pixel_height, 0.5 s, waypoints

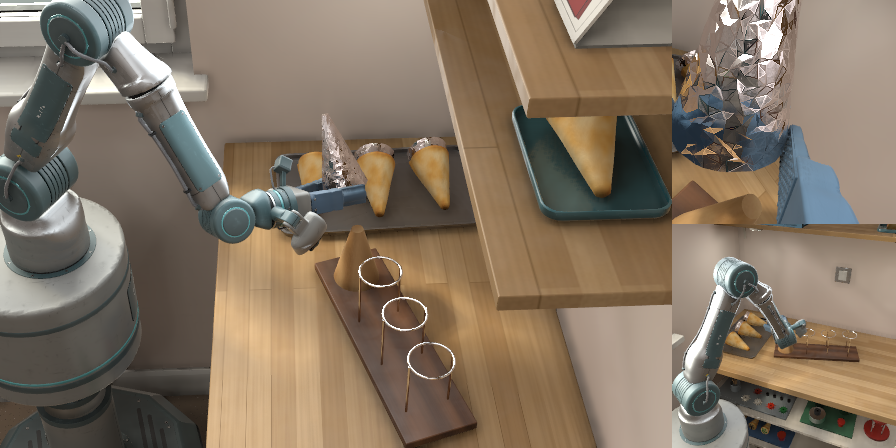R 38 1096 1325, 87 17 46, 49 -43 -76, 82. Base. Camera 1291, 0 66 75, 100 0 0

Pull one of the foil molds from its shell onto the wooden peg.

R364245124538530521498 B500500500
